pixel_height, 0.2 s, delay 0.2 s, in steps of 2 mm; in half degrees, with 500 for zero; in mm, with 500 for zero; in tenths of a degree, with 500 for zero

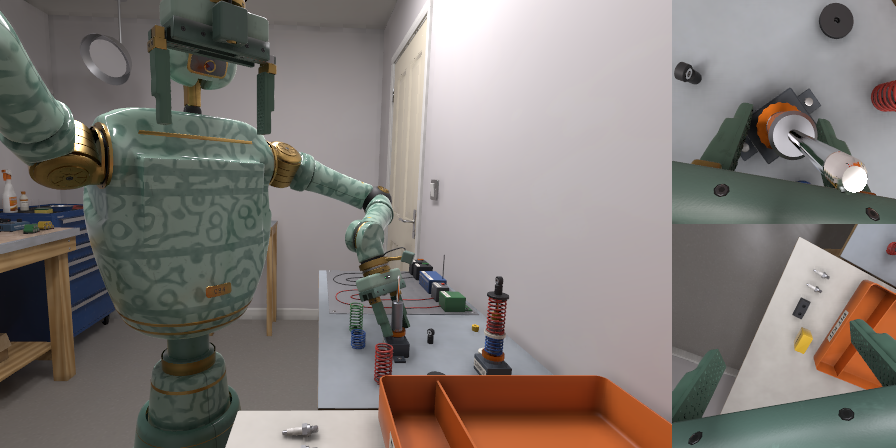R -140 -62 448, 0 100 0, 76 0 65, 110. L 139 325 777, 33 88 -33, -70 0 -71, 54. Base. Camera 1242, 0 13 99, 100 -3 0

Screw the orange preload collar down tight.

R218119652 L395326459499395499500 B500500500
